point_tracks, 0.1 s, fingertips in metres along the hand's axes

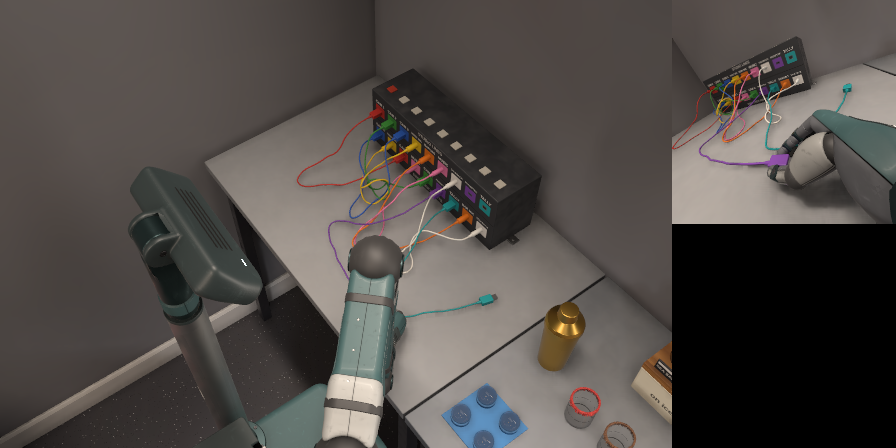R 92 205 1727, -41 -30 86, 87 -42 27, 7, tips 15 30 124, 15 61 125, 6 43 72. Base. Camera 1497, -6 -62 -78
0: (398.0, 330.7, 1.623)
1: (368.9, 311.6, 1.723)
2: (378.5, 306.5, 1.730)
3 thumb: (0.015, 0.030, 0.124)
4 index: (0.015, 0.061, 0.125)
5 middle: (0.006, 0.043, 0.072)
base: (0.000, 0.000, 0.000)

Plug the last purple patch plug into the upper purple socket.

0: (397.0, 319.9, 1.617)
1: (370.2, 310.8, 1.724)
2: (377.0, 306.6, 1.730)
3 thumb: (0.015, 0.038, 0.122)
4 index: (0.016, 0.054, 0.124)
5 middle: (0.006, 0.043, 0.069)
